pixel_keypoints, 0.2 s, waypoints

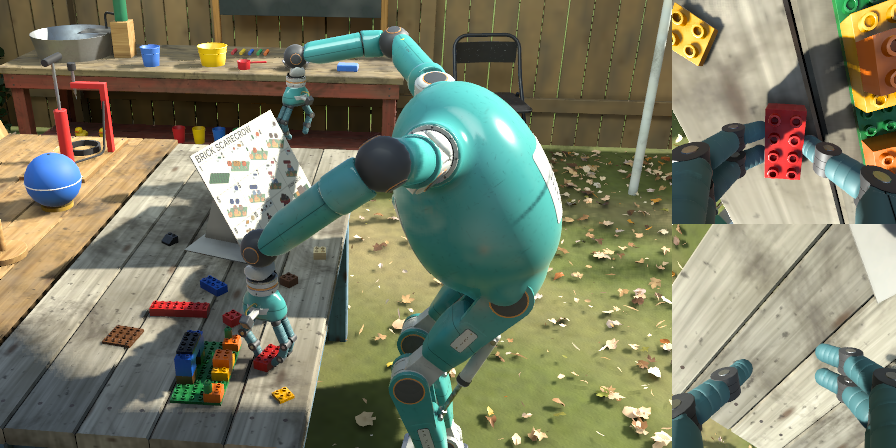R -124 -289 2323, -1 90 43, -76 27 -59, 54, tips 0 -36 146, 12 35 147, -12 35 146. L -134 258 1474, 3 91 41, -90 -15 40, 26, tips 0 22 144, 12 -21 146, -12 -21 146. Base. Camera 887, 0 -90 -43

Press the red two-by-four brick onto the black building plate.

R459305500468358499451364501t500500500i500500500m500500500 L428614500425689498439695502t500475489i500520493m500519493 B500500500
